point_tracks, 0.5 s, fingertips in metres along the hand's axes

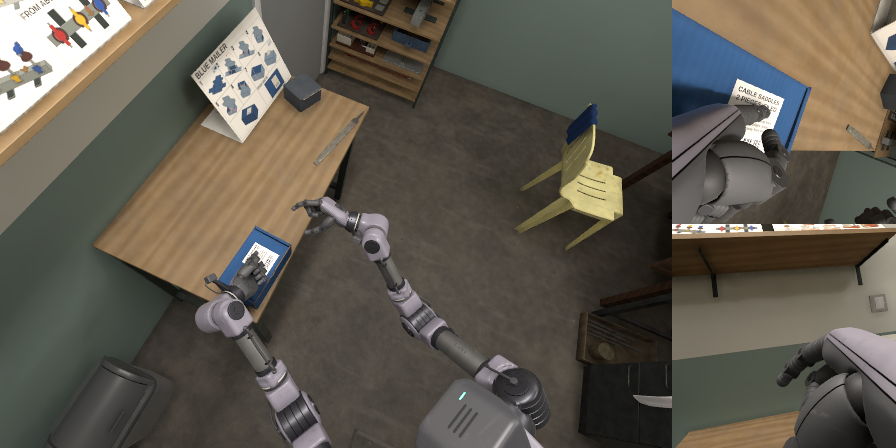R -102 -14 1015, -91 31 26, -37 -89 -25, 46, tips 15 5 124, 24 88 125, 5 44 75, -11 40 66, -27 38 59. L -197 96 983, 76 -60 25, 34 4 -94, 0, tips 31 -83 87, 30 -140 101, 5 -40 64, -11 -38 59, -27 -36 54. Base. Camera 1940, 10 -42 -90
0: (337.8, 205.5, 0.984)
1: (305.5, 228.2, 1.023)
2: (296.7, 208.6, 1.007)
3 thumb: (0.015, 0.005, 0.124)
4 index: (0.024, 0.088, 0.125)
5 middle: (0.005, 0.044, 0.075)
6 ring: (-0.011, 0.040, 0.066)
7 little: (-0.027, 0.038, 0.059)
10: (232.7, 282.6, 0.953)
11: (267.8, 256.6, 0.973)
12: (266.8, 255.7, 0.992)
13 thumb: (0.031, -0.083, 0.087)
14 index: (0.030, -0.140, 0.101)
15 middle: (0.005, -0.040, 0.064)
16 ring: (-0.011, -0.038, 0.059)
17 little: (-0.027, -0.036, 0.054)
base: (0.000, 0.000, 0.000)

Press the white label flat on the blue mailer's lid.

0: (337.8, 205.7, 0.984)
1: (305.6, 228.5, 1.024)
2: (296.7, 208.8, 1.007)
10: (225.2, 279.7, 0.957)
11: (260.1, 253.7, 0.979)
12: (259.2, 252.9, 0.998)
14 index: (0.031, -0.143, 0.097)
16 ring: (-0.011, -0.038, 0.060)
